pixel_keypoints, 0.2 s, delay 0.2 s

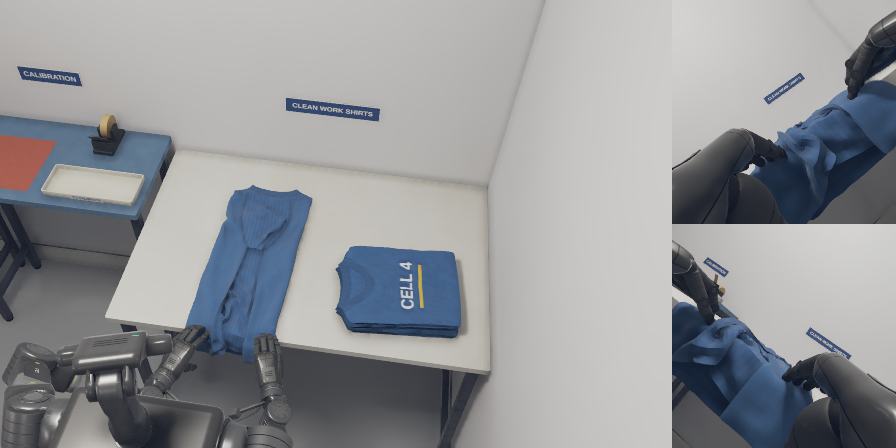R -212 376 1866, -16 -10 98, -9 -99 -12, 95, tips 15 -10 124, 21 98 126, 4 103 125, -13 104 121, -28 102 103. L -388 357 1877, 29 -4 96, -33 93 14, 95, tips 15 9 124, 21 -98 127, 4 -103 125, -13 -104 122, -28 -101 104. Base. Camera 2444, 4 -65 -76

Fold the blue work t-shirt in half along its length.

R427717502427724501423672503t500500500i500492501m500498501r500500500l500500500 L342699501358714501371656501t500499501i500492497m500501501r500500500l500499499 B500500500
